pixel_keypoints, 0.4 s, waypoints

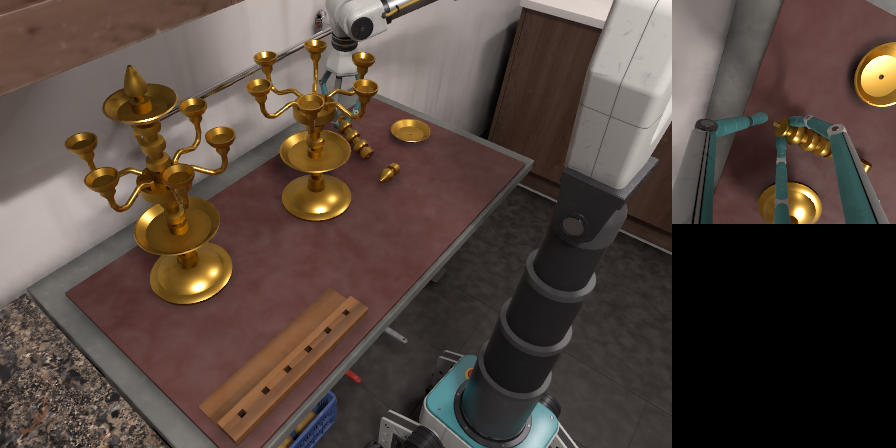R 11 -264 1283, -4 68 73, 69 55 -47, 31, tips 0 -35 200, 15 5 203, -15 3 202. Base. Camera 791, 1 -71 -70

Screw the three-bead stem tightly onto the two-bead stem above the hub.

R524272452511328457521340465i483497494m516496494 B500500500
